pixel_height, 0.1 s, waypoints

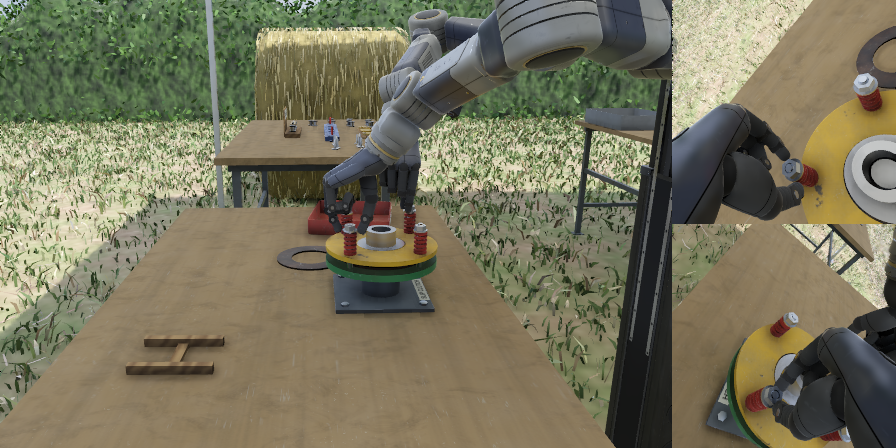R 132 269 1051, 0 100 0, -8 0 -100, 0, tips 9 35 123, 17 57 125, 7 44 63, -10 42 57, -22 41 52. L 22 273 928, 0 100 0, 95 0 -30, 14, tips 15 -26 125, 15 -68 125, 6 -43 74, -10 -40 66, -21 -39 60. Base. Camera 424, 0 28 96, 100 1 0

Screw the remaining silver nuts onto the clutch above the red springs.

R409204154500531500499t510515495i502489496m500501499r500500500l500500500 L349224152500466500501t500500500i500500500m500499500r500500500l501500500
